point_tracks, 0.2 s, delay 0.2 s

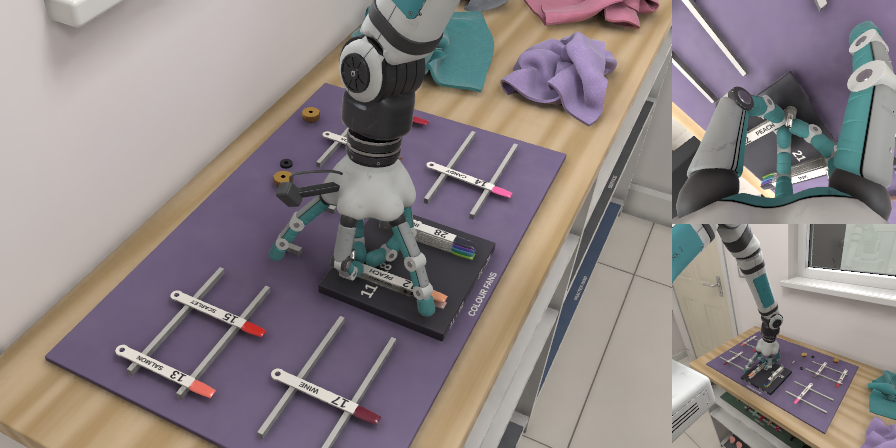R 29 53 964, -7 86 51, 47 -42 77, 11, tips 0 -13 133, 97 -31 141, 8 11 132, -9 12 131, -98 -31 141. Base. Camera 713, 1 -74 -67
0: (369.0, 178.0, 0.902)
1: (353.6, 273.4, 0.952)
2: (365.4, 261.1, 0.976)
3: (0.000, -0.013, 0.133)
4: (0.097, -0.031, 0.141)
5: (0.008, 0.011, 0.132)
6: (-0.009, 0.012, 0.131)
7: (-0.098, -0.031, 0.141)
base: (0.000, 0.000, 0.000)

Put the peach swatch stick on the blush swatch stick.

0: (368.7, 179.8, 0.904)
1: (353.8, 274.2, 0.955)
2: (364.3, 263.2, 0.977)
3: (0.000, -0.010, 0.131)
5: (0.008, 0.010, 0.132)
6: (-0.009, 0.010, 0.130)
7: (-0.097, -0.031, 0.141)
